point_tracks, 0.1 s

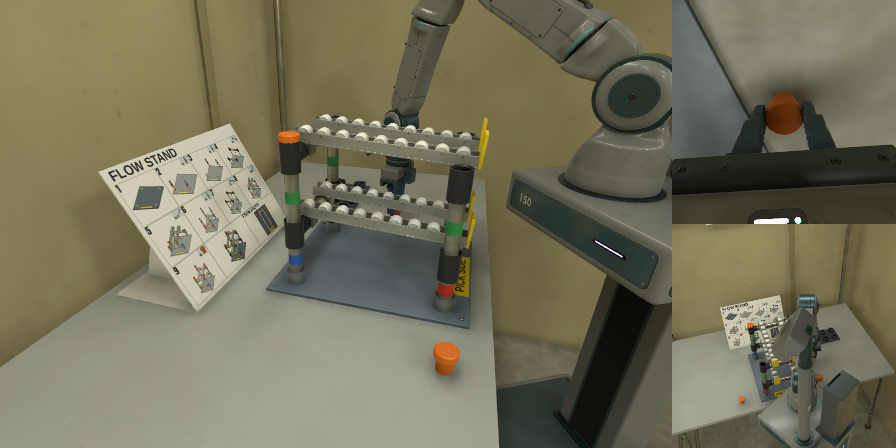R 160 -46 1083, 0 90 43, 54 -36 76, 37. Base. Camera 1227, 0 -90 -43
0: (397.2, 163.0, 1.031)
1: (389.5, 209.4, 1.061)
2: (398.5, 202.4, 1.105)
base: (0.000, 0.000, 0.000)

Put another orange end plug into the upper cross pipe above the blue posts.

0: (398.4, 143.6, 1.010)
1: (391.4, 191.0, 1.043)
2: (398.9, 185.6, 1.080)
